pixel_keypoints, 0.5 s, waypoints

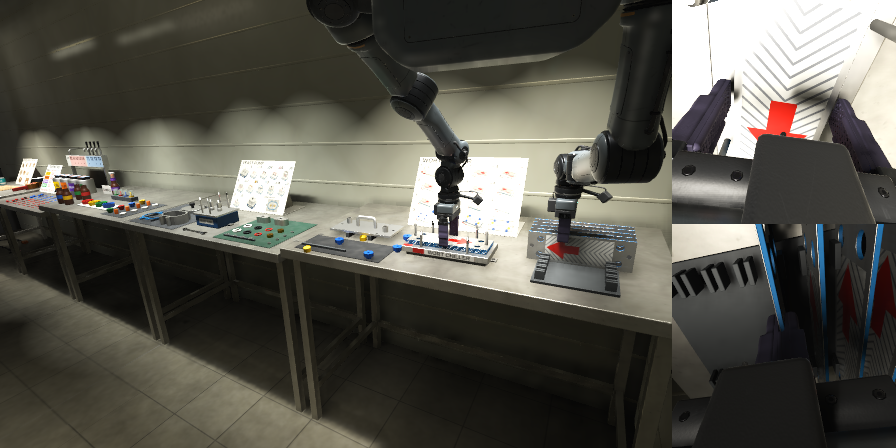R 662 39 1090, 8 95 30, 55 -30 78, 3. L 374 45 1242, 8 95 30, 55 -30 78, 94. Base. Camera 505, -8 -95 -30

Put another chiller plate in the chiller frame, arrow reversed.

R728406481723469484724468478 L617433480614480489619495473 B500500500
